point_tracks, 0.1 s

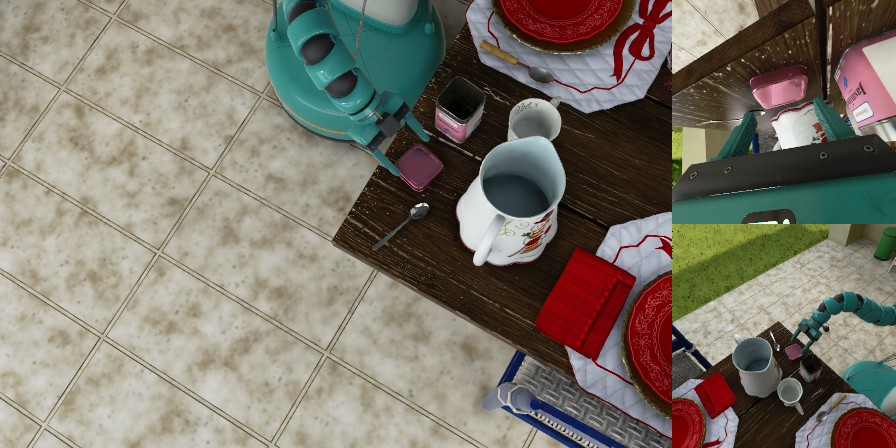R 141 -139 1523, 63 58 52, 65 -76 5, 77. Camera 1488, -9 -28 -96
0: (370.3, 111.6, 1.460)
1: (391.2, 170.6, 1.520)
2: (423.6, 133.0, 1.525)

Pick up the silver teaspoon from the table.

0: (375.1, 116.7, 1.443)
1: (396.1, 171.9, 1.512)
2: (430.4, 144.2, 1.492)
